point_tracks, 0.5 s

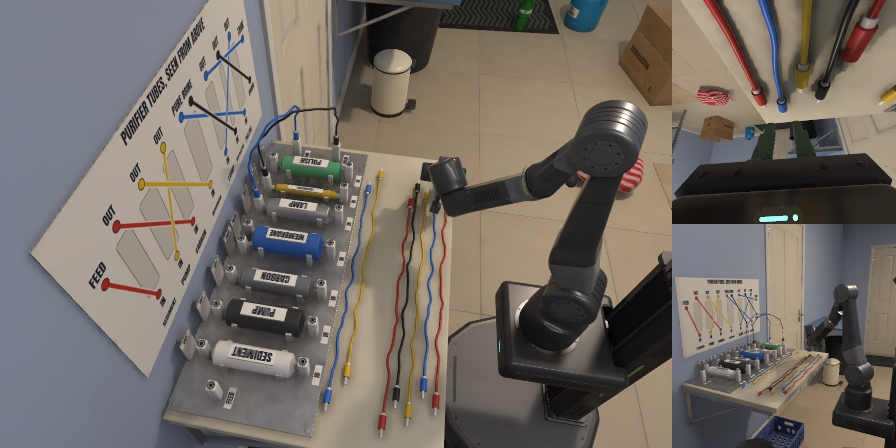R 292 -141 1302, 14 -12 98, -98 -16 12, 25. Base. Camera 999, 0 -61 -79
0: (442.4, 173.3, 1.184)
1: (446.9, 174.1, 1.299)
2: (430.7, 171.7, 1.305)
base: (0.000, 0.000, 0.000)

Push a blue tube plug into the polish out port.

0: (440.8, 181.0, 1.209)
1: (445.0, 181.3, 1.325)
2: (429.1, 179.2, 1.330)
